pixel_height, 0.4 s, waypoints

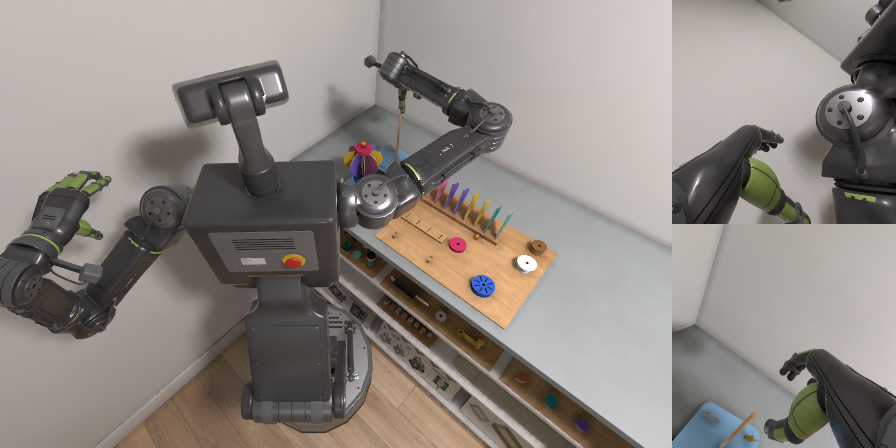R 216 629 984, 11 98 15, 67 -18 72, 64, tips 15 7 124, 24 86 125, 6 86 125, -9 40 66, -21 39 60. L -503 506 452, -14 71 69, -18 66 -73, 96, tips 15 12 123, 21 -106 124, 4 -106 125, -13 -107 122, -28 -104 102. Base. Camera 879, -3 79 62, 100 4 0

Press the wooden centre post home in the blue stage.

R409101248500500500499t500500500i500500500m500500500r500500500l500500500 L099207374 B500500500
